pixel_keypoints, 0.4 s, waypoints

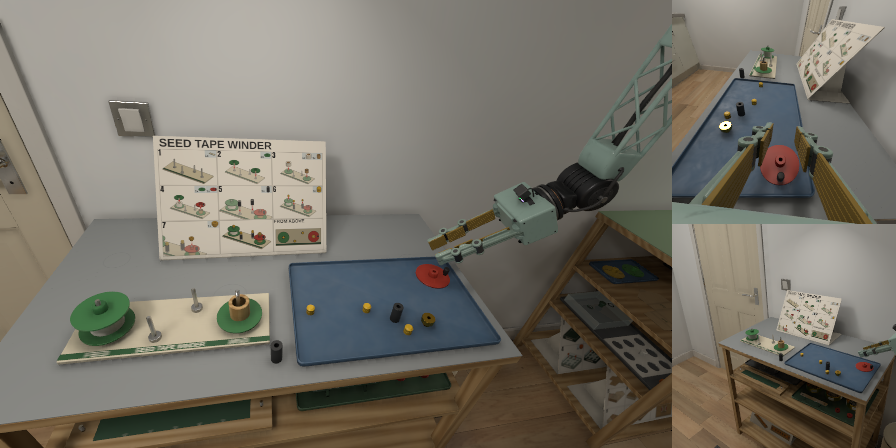R 264 61 778, -88 43 21, -9 -58 81, 44. Base. Camera 560, 10 -82 -56

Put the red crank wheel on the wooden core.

R660509525619553525609528524 B500500500
